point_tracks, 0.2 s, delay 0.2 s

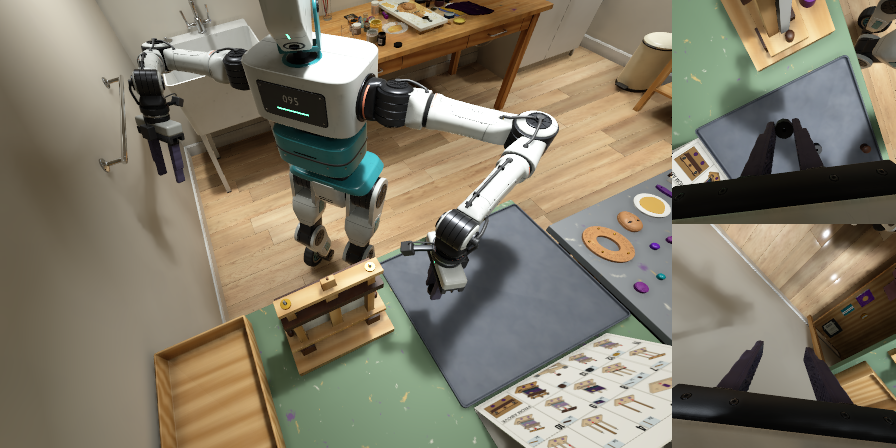R -497 -150 951, -9 80 59, 88 34 -33, 66. L 245 162 792, 8 59 81, -10 -80 59, 27. Base. Camera 906, -8 -58 -81
0: (160.5, 134.7, 0.880)
1: (160.0, 169.2, 0.965)
2: (180.3, 177.5, 0.936)
10: (441.6, 264.6, 0.695)
11: (429.8, 279.0, 0.806)
12: (435.3, 296.5, 0.778)
base: (0.000, 0.000, 0.000)

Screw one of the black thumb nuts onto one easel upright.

10: (424.9, 264.9, 0.617)
11: (414.9, 282.4, 0.725)
12: (419.4, 298.6, 0.702)
